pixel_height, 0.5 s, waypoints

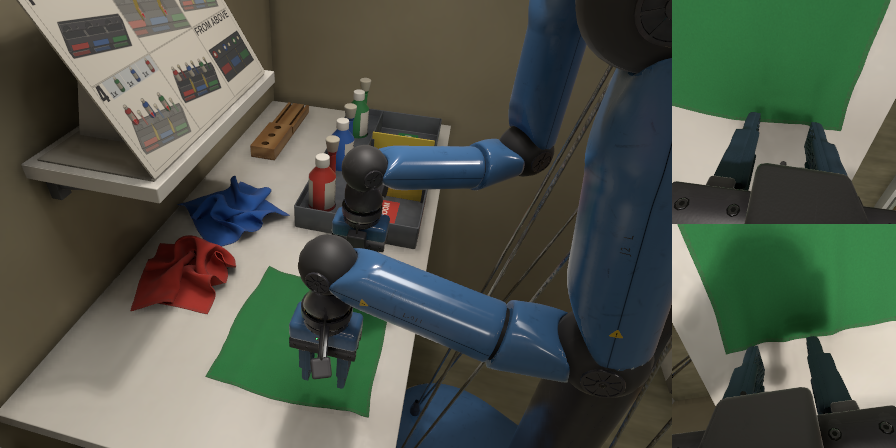R 60 642 682, 1 100 -1, -97 1 25, 42. L 2 641 452, 0 100 0, 97 0 -25, 44. Base. Camera 704, 2 62 79, 100 -3 0

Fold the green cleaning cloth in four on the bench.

R325249096500500500503 L284348096500500500500 B500500500
